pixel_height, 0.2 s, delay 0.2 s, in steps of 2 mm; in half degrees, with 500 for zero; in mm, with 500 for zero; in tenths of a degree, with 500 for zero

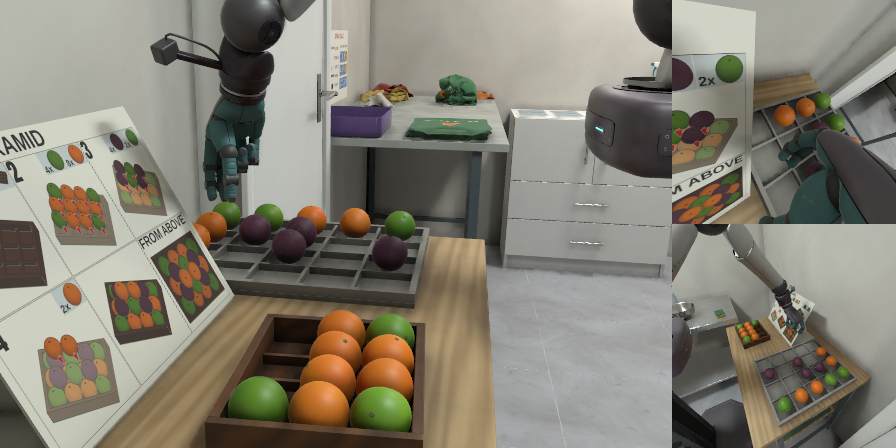R -150 211 925, 2 98 -21, -35 20 91, 65, tips 15 7 125, 24 87 125, 7 86 125, -10 40 66, -21 39 60. Base. Camera 1205, 0 27 96, 100 -1 0

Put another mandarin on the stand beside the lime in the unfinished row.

R199166503503489498500t500500500i500500500m500500500r500500500l500500500 B500500500
